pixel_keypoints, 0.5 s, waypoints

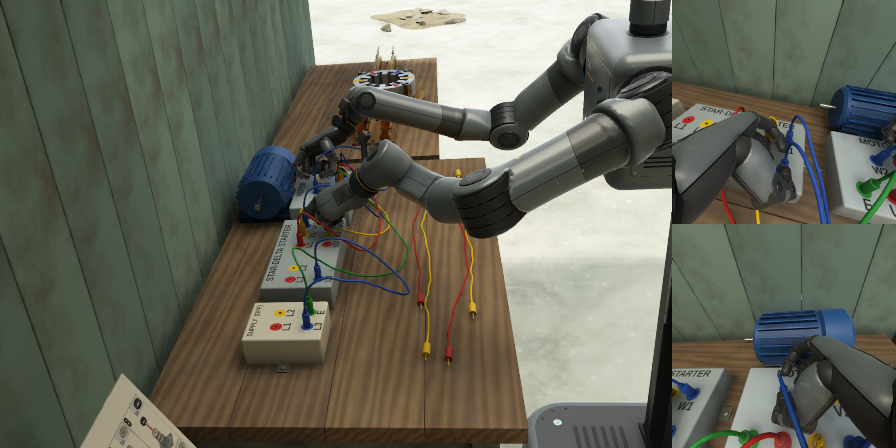R -50 -105 1763, -4 98 -20, -92 5 40, 10, tips 17 28 107, 26 65 109, 6 44 75, -13 40 67. L -12 -21 1610, -5 39 92, 91 -37 21, 9, tips 17 -28 107, 26 -64 109, 6 -43 74, -13 -40 66. Base. Camera 814, -10 -88 -47

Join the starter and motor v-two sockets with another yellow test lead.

R482323520487392520474395521t500500500i500500500m500500500r500500499 L491403459498447458482455457t500500500i500500500m500500500r500500500 B500500500
